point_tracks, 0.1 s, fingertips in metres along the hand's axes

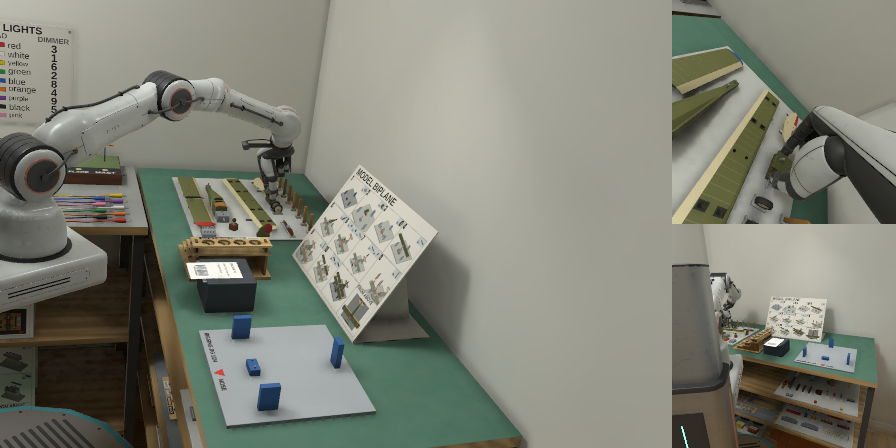R -204 -99 2148, 1 90 43, -33 -41 85, 12, tips 21 41 177, 22 86 179, 9 62 96, -14 58 85, -30 57 77. Base. Camera 793, 16 -91 -38
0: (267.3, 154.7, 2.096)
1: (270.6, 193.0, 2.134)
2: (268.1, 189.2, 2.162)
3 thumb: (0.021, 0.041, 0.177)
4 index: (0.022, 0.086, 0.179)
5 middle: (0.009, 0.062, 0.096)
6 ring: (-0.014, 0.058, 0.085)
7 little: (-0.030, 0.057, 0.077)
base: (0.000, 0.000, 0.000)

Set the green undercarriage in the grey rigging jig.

0: (267.3, 154.4, 2.096)
1: (270.1, 192.0, 2.140)
2: (268.5, 189.6, 2.157)
3 thumb: (0.022, 0.048, 0.175)
4 index: (0.022, 0.080, 0.177)
5 middle: (0.009, 0.063, 0.094)
6 ring: (-0.015, 0.060, 0.083)
7 little: (-0.030, 0.058, 0.076)
